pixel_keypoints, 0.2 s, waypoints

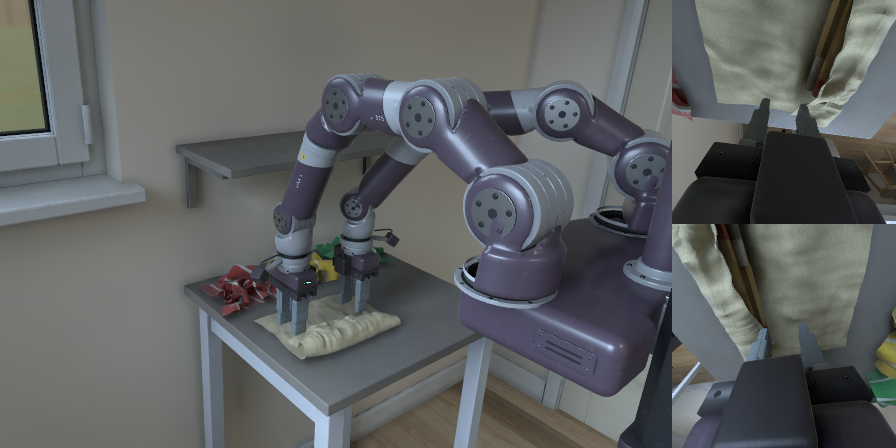R 37 167 1222, -4 94 35, -62 -30 72, 40. L -88 196 1128, -5 94 34, 62 30 -73, 40. Base. Camera 1407, 5 -94 -35

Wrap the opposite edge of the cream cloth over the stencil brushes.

R517536506523620506505604505 L454562505460652505444633505 B500500500
